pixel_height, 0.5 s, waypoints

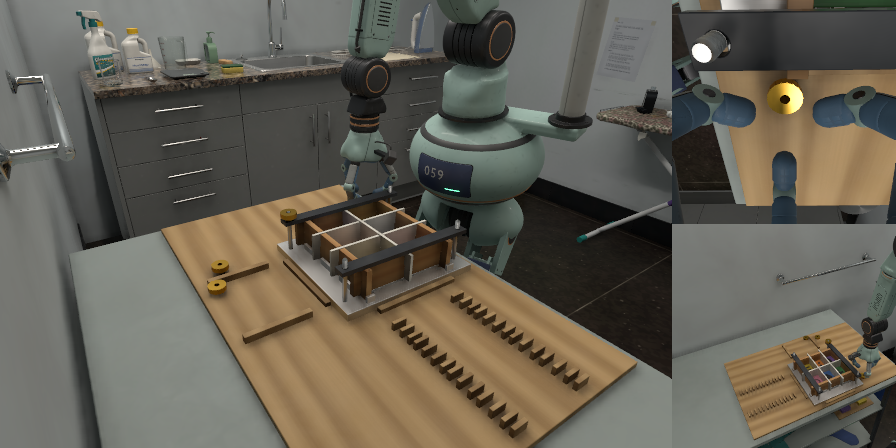R 55 387 869, 0 100 1, -100 0 -2, 42, tips 0 -29 133, 25 15 133, -25 15 132. Base. Camera 446, 0 46 89, 100 1 0

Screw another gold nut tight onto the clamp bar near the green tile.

R361201047500500500501t500500500i500501499m500500500 B500500500
